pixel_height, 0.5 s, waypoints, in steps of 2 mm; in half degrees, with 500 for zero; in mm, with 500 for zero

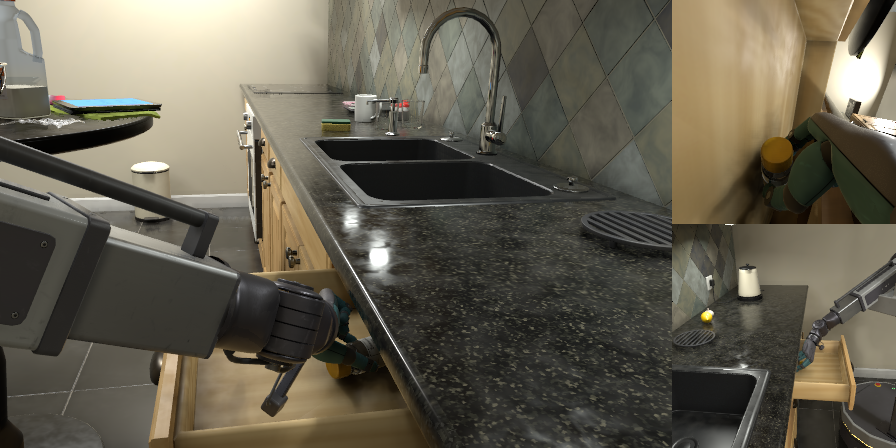R 33 395 687, 71 58 40, -50 2 87, 43, tips 16 12 122, 24 69 124, 6 71 123, -7 29 63, -18 31 56. Camera 1165, 1 30 95, 100 -2 0

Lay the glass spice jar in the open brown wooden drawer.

R354351385500500500526t499491500i499519499m500517500r499502511l500501514
